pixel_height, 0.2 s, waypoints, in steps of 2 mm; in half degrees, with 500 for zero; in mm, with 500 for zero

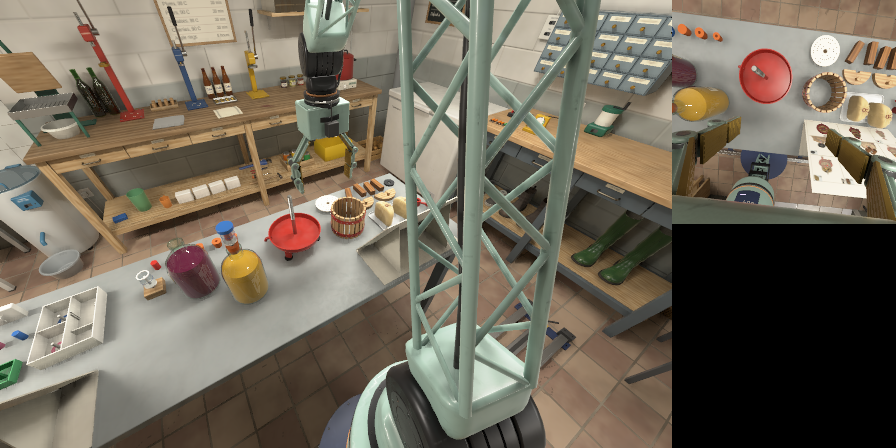R -34 456 666, 0 100 -1, 87 0 49, 156. Camera 1588, 0 70 72, 100 0 0

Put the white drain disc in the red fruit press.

R325180555494509497490
